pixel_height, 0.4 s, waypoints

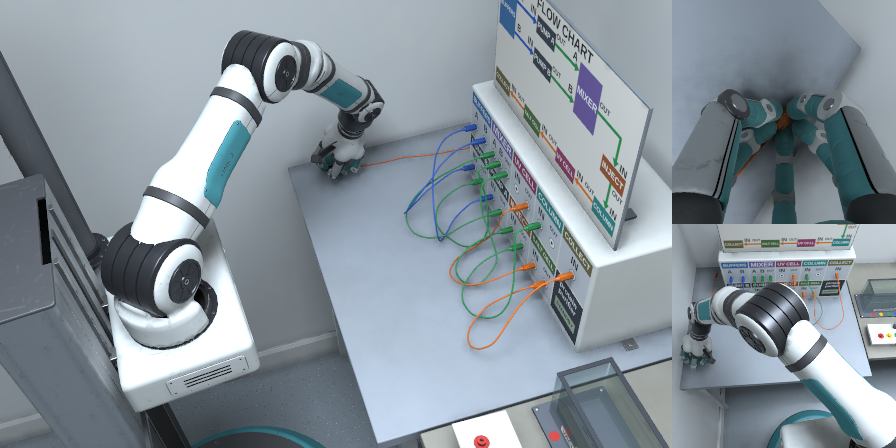R -128 1152 1299, -35 90 24, 16 -20 97, 16, tips 0 -16 145, 17 -5 145, 9 13 145, -9 14 145, -14 -5 145. Camera 1170, -7 72 69, 99 10 0

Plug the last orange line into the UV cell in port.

R332163024497493522484t500504499i492503496m497495497r505493497l507503497
